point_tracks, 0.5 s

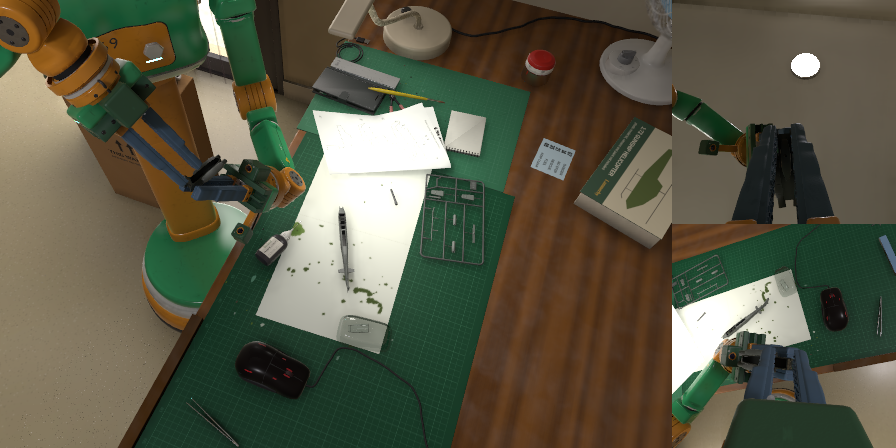R -185 -68 668, 47 55 69, -59 78 -22, 16. L -182 -46 713, -42 7 -90, 79 52 -33, 12. Camera 898, 2 -52 -85
0: (108.9, 96.9, 0.585)
1: (192.6, 156.2, 0.672)
2: (173.4, 178.3, 0.664)
10: (247.1, 187.1, 0.822)
11: (203.1, 193.9, 0.708)
12: (186.0, 181.6, 0.719)

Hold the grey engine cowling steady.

0: (114.2, 95.9, 0.588)
1: (197.0, 155.0, 0.675)
2: (177.9, 177.0, 0.667)
10: (256.8, 167.0, 0.812)
11: (206.5, 189.8, 0.710)
12: (190.7, 178.7, 0.720)
